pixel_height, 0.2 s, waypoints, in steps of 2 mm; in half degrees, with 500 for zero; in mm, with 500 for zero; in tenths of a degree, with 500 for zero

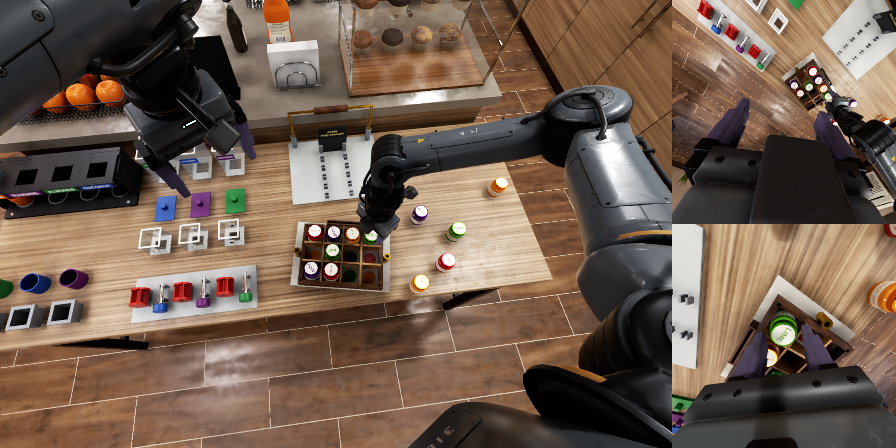R 99 753 310, 0 100 0, 65 0 -76, 49. L -170 361 248, 0 100 0, 80 0 60, 94. Base. Camera 1605, 0 91 40, 100 0 0

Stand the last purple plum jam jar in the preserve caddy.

R376226437500500500500 L214165622 B500500500
